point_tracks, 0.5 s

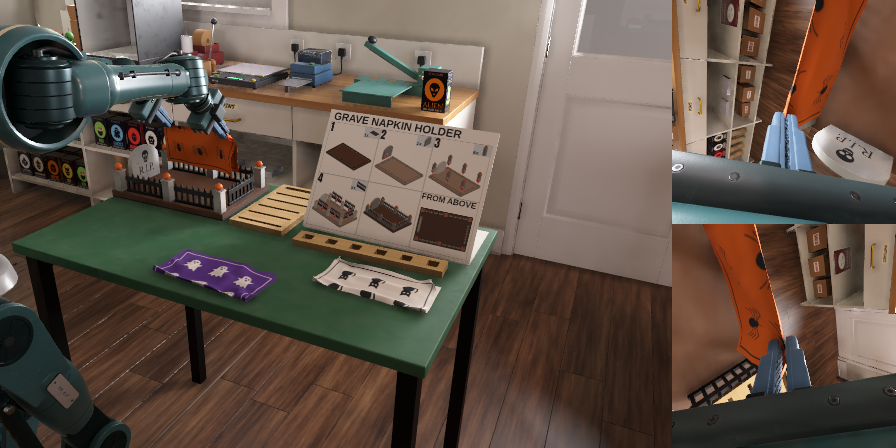R -302 -245 1594, 27 44 85, 34 -88 34, 7. L -473 -285 1663, 27 43 86, -33 88 -33, 2. Base. Camera 634, 2 -91 -42
0: (201.0, 104.0, 1.491)
1: (219.9, 135.6, 1.589)
2: (224.0, 127.3, 1.598)
10: (142.0, 94.4, 1.559)
11: (163.8, 124.0, 1.659)
12: (167.2, 117.5, 1.667)
base: (0.000, 0.000, 0.000)

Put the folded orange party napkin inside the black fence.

0: (201.6, 107.2, 1.496)
1: (220.5, 138.5, 1.594)
2: (224.5, 130.2, 1.603)
10: (142.9, 97.4, 1.564)
11: (164.4, 127.0, 1.664)
12: (168.1, 119.8, 1.672)
